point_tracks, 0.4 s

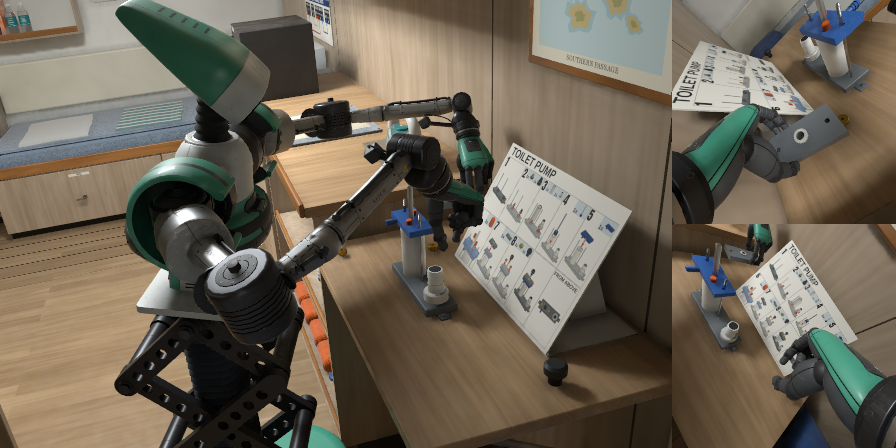R 198 26 1096, 10 90 42, 71 -36 61, 10, tips 15 29 124, 15 65 125, 7 43 74, -10 40 66, -22 39 59. L 330 -75 1564, 9 90 42, -12 -41 91, 50, tips 16 -14 124, 24 -79 125, 6 -79 125, -10 -43 56, -22 -41 51. Base. Camera 1550, -10 -90 -42
0: (447.5, 173.6, 1.046)
1: (443.7, 241.5, 1.087)
2: (454.1, 235.1, 1.105)
3: (0.015, 0.029, 0.124)
4: (0.015, 0.065, 0.125)
5: (0.007, 0.043, 0.074)
6: (-0.010, 0.040, 0.066)
7: (-0.022, 0.039, 0.059)
10: (468.2, 146.5, 1.514)
11: (464.1, 187.8, 1.596)
12: (472.8, 198.0, 1.532)
13: (0.016, -0.014, 0.124)
14: (0.024, -0.079, 0.125)
15: (0.006, -0.079, 0.125)
16: (-0.010, -0.043, 0.056)
17: (-0.022, -0.041, 0.051)
base: (0.000, 0.000, 0.000)

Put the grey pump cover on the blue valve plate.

0: (447.5, 173.6, 1.046)
1: (443.8, 241.5, 1.087)
2: (454.1, 235.1, 1.105)
5: (0.006, 0.044, 0.074)
10: (453.5, 125.9, 1.435)
11: (453.1, 171.1, 1.511)
12: (452.2, 179.6, 1.462)
13: (0.018, -0.044, 0.117)
14: (0.023, -0.063, 0.122)
15: (0.006, -0.065, 0.121)
16: (-0.010, -0.043, 0.055)
17: (-0.021, -0.041, 0.051)
